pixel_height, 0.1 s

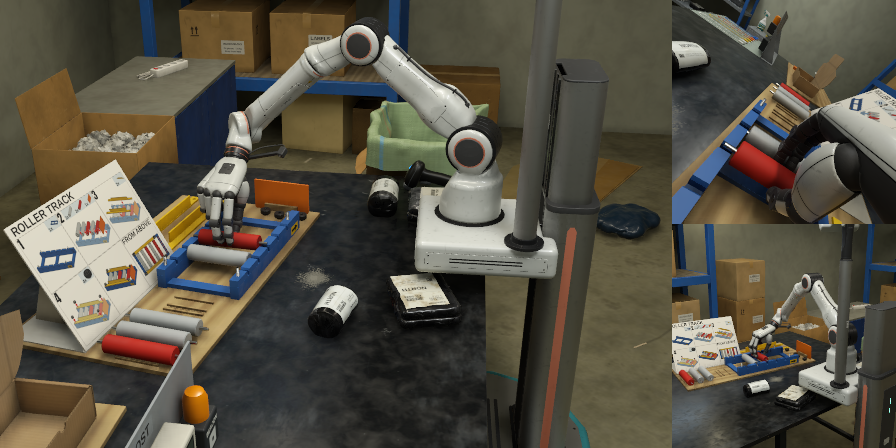R -268 898 1873, -4 98 -21, -30 -21 -93, 33, tips 21 40 176, 33 94 178, 9 95 178, -14 60 80, -31 59 72. Base. Camera 977, 0 42 91, 100 0 0

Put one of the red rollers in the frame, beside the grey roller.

R230238068500500500485t502524493i499488497m499489496r500500500l501500500 B500500500
